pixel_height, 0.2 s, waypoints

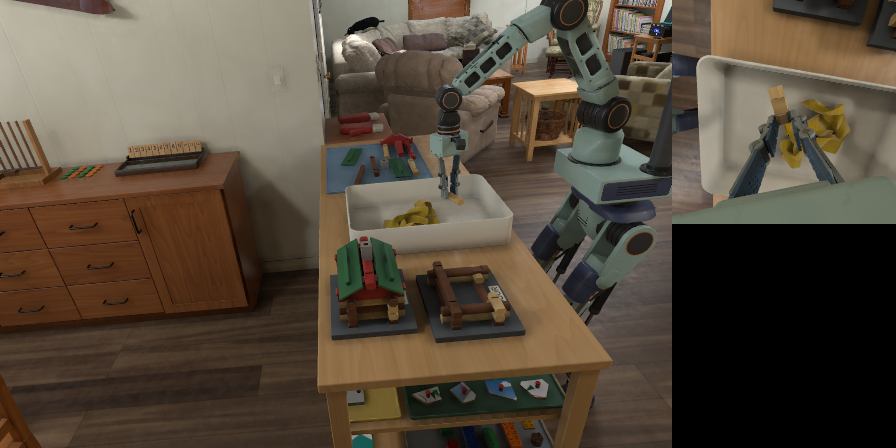R 297 597 1228, 3 100 -6, -90 0 -44, 23. Base. Camera 764, -4 49 87, 100 9 0

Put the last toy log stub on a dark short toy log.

R454199164499512499477 B500500500
